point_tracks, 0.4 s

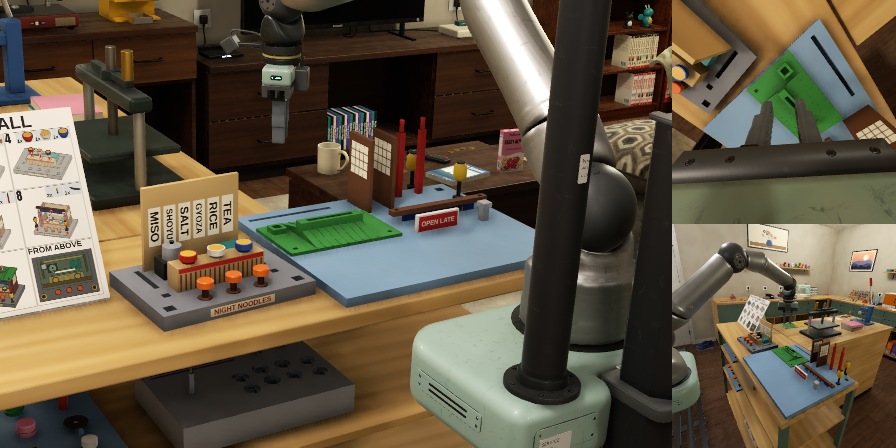R -93 -152 1823, -4 93 35, 10 -35 93, 25. Base. Camera 701, 4 -94 -35
0: (280.6, 61.1, 1.780)
1: (277.1, 135.8, 1.802)
2: (281.0, 128.5, 1.843)
base: (0.000, 0.000, 0.000)

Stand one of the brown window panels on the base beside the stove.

0: (319.3, 54.5, 1.850)
1: (309.8, 125.8, 1.875)
2: (324.8, 120.5, 1.909)
